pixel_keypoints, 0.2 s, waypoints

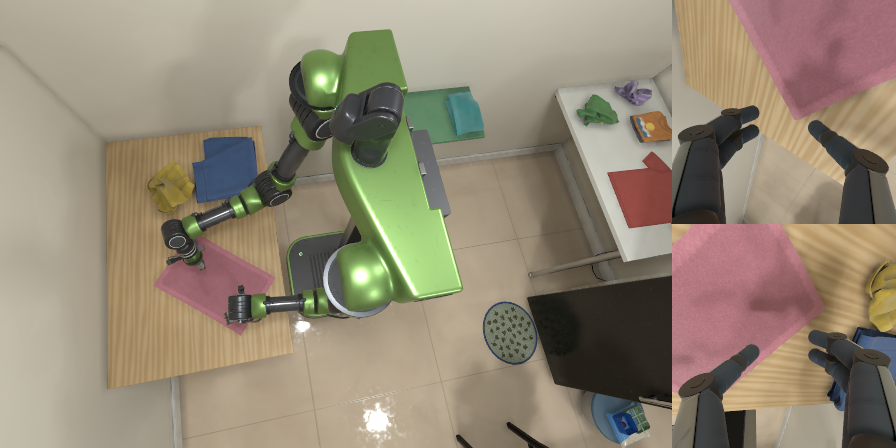R -528 112 1345, -21 7 97, -45 -89 -3, 54, tips 0 -36 145, 12 35 146, -12 35 146. L -358 338 1308, -52 41 75, 77 -16 62, 54, tips 0 36 145, 12 -35 147, -12 -35 146. Base. Camera 1524, 9 -29 -95

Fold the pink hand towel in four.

R347542497357559495352526501t500500500i500501500m500500500 L412615501412623502395635502t500500500i500500500m500500500 B500500500
